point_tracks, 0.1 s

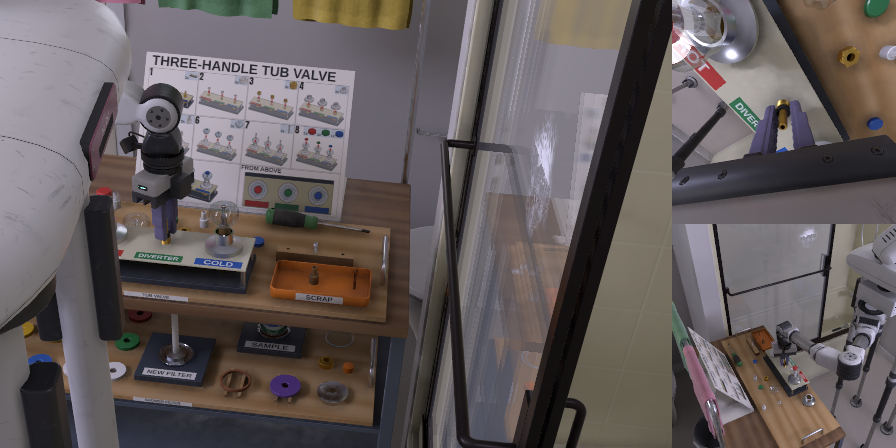R -292 9 1426, -7 86 51, 43 -44 79, 17. Base. Camera 1700, 7 -85 -52
0: (162.2, 165.9, 1.365)
1: (158.3, 233.1, 1.412)
2: (170.9, 223.6, 1.441)
base: (0.000, 0.000, 0.000)

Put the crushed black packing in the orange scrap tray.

0: (162.1, 166.0, 1.365)
1: (159.1, 232.5, 1.414)
2: (169.9, 224.4, 1.439)
